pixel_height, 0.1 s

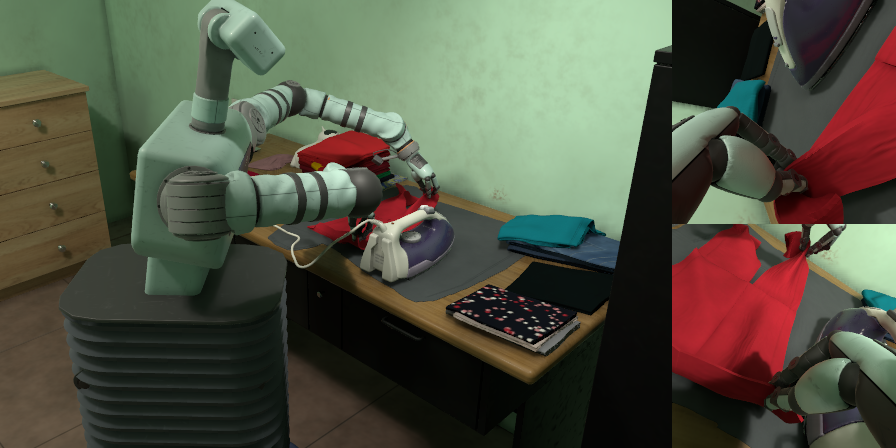R 46 735 1497, -16 98 15, 87 7 48, 0, tips 12 36 105, 19 44 106, 4 40 105. L 248 708 1706, 29 93 22, -61 0 79, 0, tips 13 -30 105, 18 -43 106, 3 -43 106. Camera 788, 0 42 91, 100 1 0

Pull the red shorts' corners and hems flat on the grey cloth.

R355235053t507544469i495468480m501488492 L432196072500513500499t507454469i496531480m501516489
